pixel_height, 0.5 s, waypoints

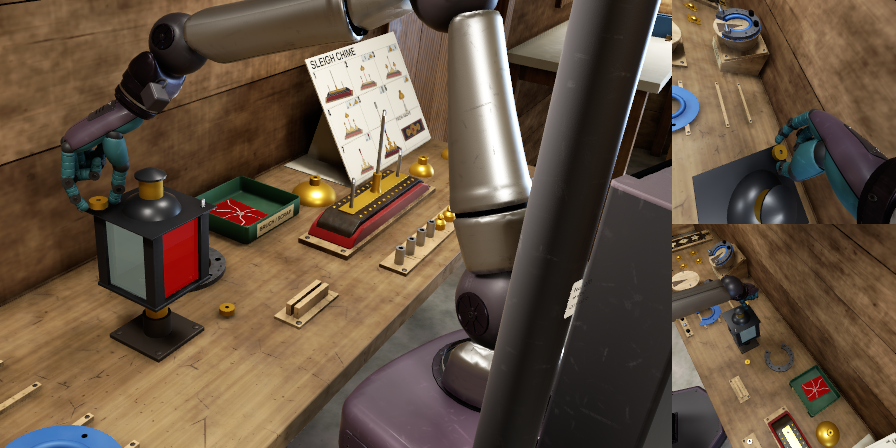R -288 433 856, 0 100 0, -98 0 -18, 13, tips 6 27 125, 26 65 126, 7 45 70, -10 42 61, -21 40 56. Camera 665, 4 46 89, 100 -8 0

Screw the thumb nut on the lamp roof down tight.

R096197232500500500487t505514499i498485497m500500499r500500500l500500500
